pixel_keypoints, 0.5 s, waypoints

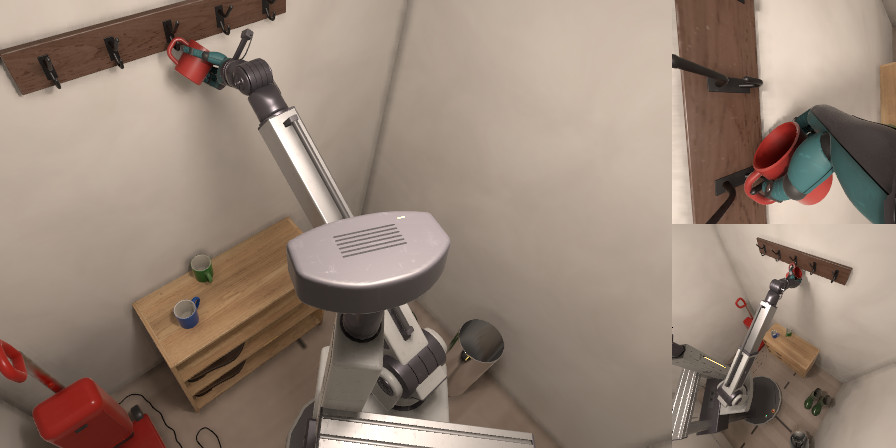R -354 -423 1126, -93 -37 8, 10 -6 99, 64, tips 14 7 123, 21 90 123, 4 82 124, -13 84 120, -28 91 103. Camera 2267, 9 -60 -79

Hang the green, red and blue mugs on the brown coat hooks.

R399291529354248522360264508t502540489i500483501m500486498r500494499l500501500
